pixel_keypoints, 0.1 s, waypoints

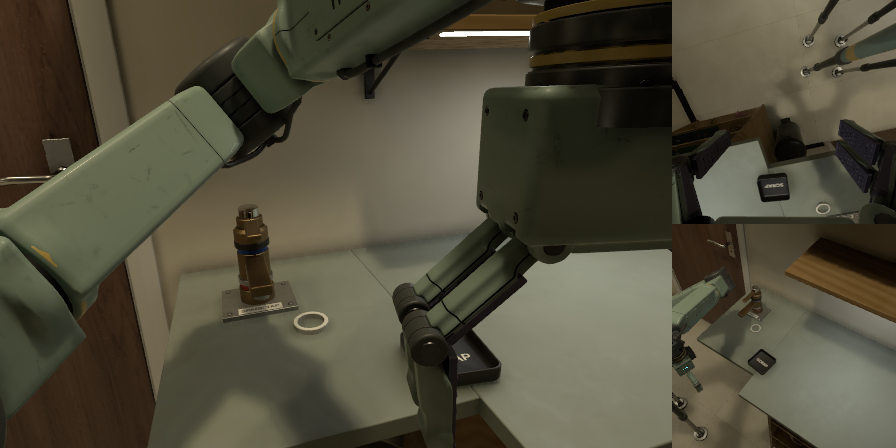R 111 88 197, 4 95 31, -100 5 -1, 120. Camera 339, -4 -95 -31

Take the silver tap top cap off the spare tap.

R768399500830762499625780501
